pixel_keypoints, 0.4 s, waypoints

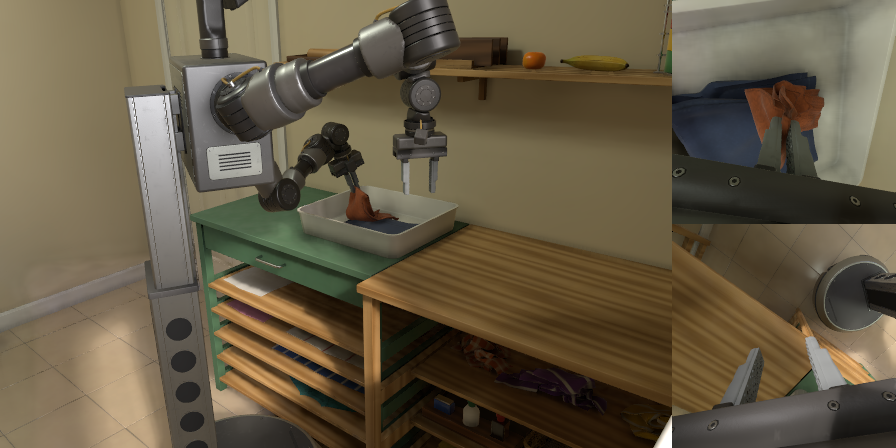R 186 -81 1309, 4 94 34, -99 8 -10, 48. L 65 -124 2015, 33 83 44, 84 -47 26, 7. Base. Camera 704, -4 -94 -34

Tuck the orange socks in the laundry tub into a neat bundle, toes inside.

R582366500 L511402504524446504515453502 B500500500
